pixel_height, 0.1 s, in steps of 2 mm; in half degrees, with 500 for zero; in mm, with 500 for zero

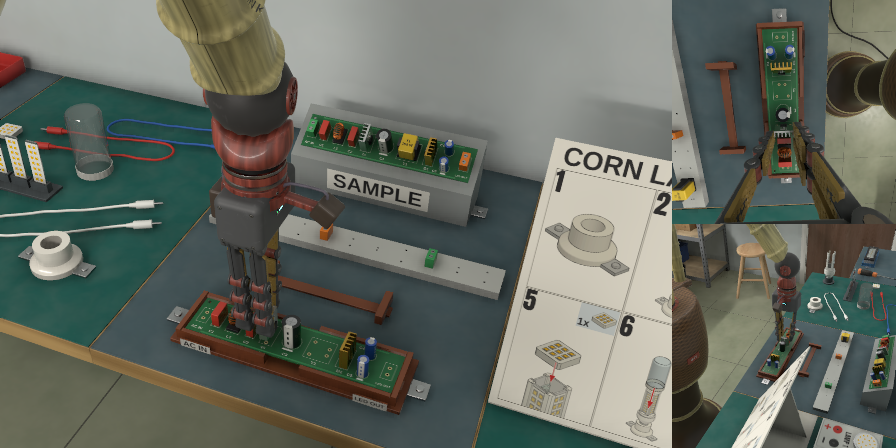R -72 596 584, 0 100 -1, -35 -1 -94, 29. Camera 1520, 1 63 78, 100 -2 0

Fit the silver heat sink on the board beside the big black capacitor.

R262307460500500500496
